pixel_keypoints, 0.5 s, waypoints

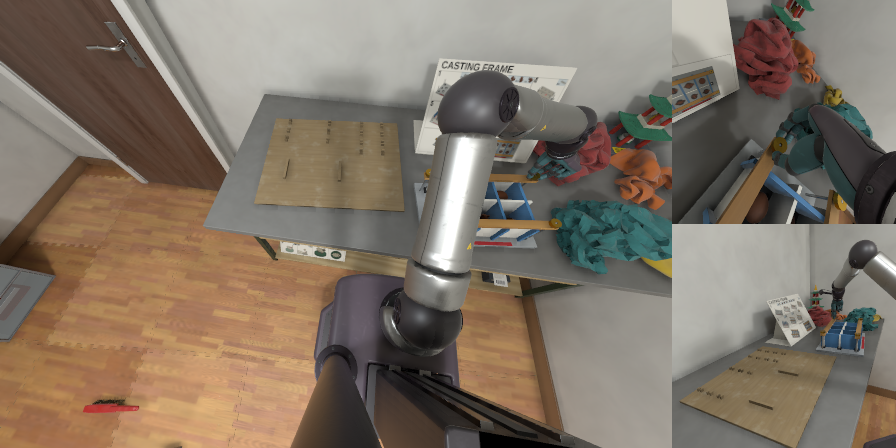R 619 -153 691, -2 44 90, 99 -13 8, 19, tips 16 30 124, 24 65 125, 6 63 126, -10 43 56, -22 41 51. Base. Camera 672, 0 -44 -90

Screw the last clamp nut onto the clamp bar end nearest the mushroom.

R734380500694421509701429490t501508498i499495499m500494498r500499500l501500501 B500500500
